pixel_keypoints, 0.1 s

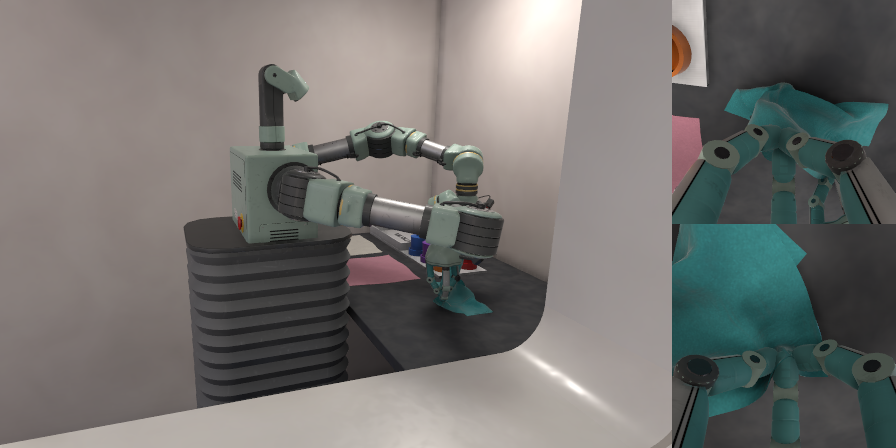R 280 189 1240, 1 97 25, -88 12 -46, 7, tips 0 -12 144, 14 7 143, 7 -3 141. L 365 62 1334, 1 97 24, 83 12 -54, 0, tips 0 2 146, 6 -5 148, -9 -6 142. Base. Camera 1396, 1 -97 -24

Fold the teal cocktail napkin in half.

R613525491613589490608591493t500516492i483491490m515489485 L626460504632523500618520508t500479486i470519474m516510488 B500500500
